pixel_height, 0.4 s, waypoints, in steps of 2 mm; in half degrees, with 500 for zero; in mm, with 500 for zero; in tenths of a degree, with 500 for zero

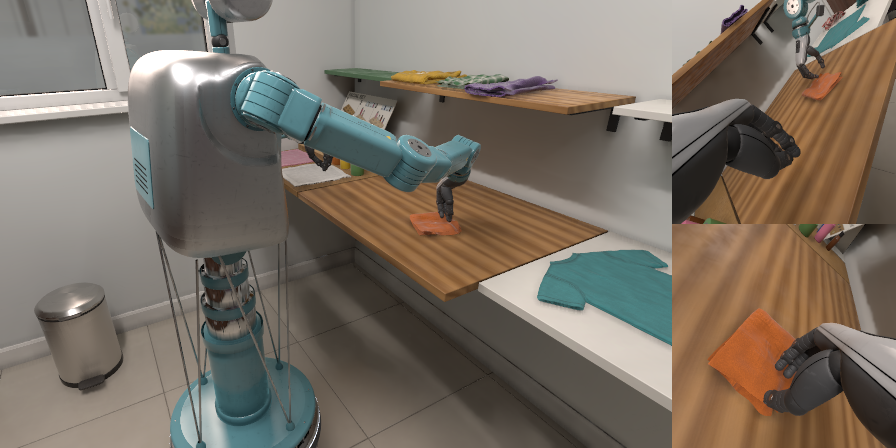R 315 496 1142, 6 98 -17, -6 17 98, 30, tips 15 25 125, 21 70 125, 4 69 125. L -49 404 1356, 26 97 -2, -96 26 9, 0, tips 13 -49 120, 24 -48 124, 3 -50 126. Base. Camera 1328, -1 41 91, 100 2 0

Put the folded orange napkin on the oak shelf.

R446218411500500500501t500500500i500500500m500499500 L323166462t497504501i501500500m500500500 B500500500
